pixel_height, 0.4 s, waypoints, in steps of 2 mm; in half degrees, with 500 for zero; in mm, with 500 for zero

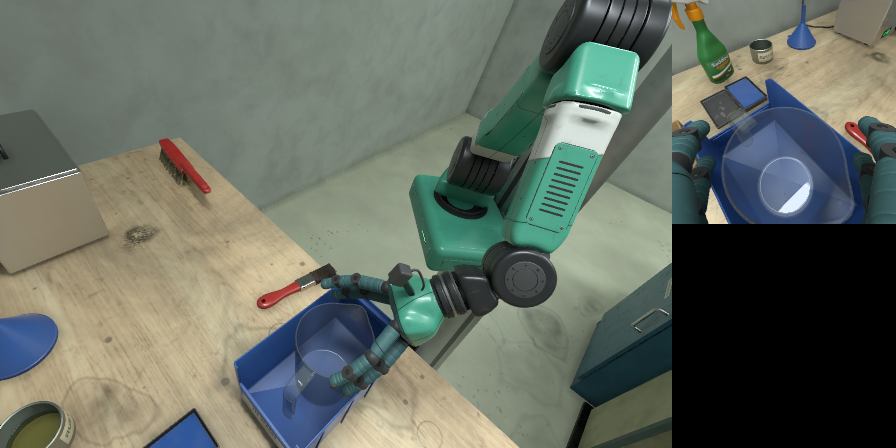R 72 450 245, -81 58 -8, -10 0 99, 126, tips 18 -73 147, 18 74 147, -18 74 147, -18 -74 147. Camera 1516, 10 69 72, 99 -15 0

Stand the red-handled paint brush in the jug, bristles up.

R364303552493483495500t500500501i500500500m500500500r500499500
